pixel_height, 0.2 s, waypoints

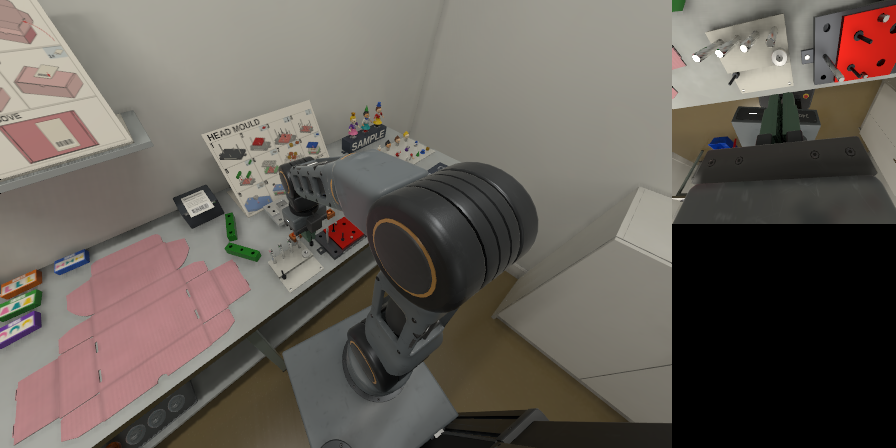R -76 476 378, -1 100 0, 76 1 65, 3. Base. Head -27 49. Camera 611, 0 76 65, 100 0 0

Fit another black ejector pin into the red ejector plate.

R318217154500500499497
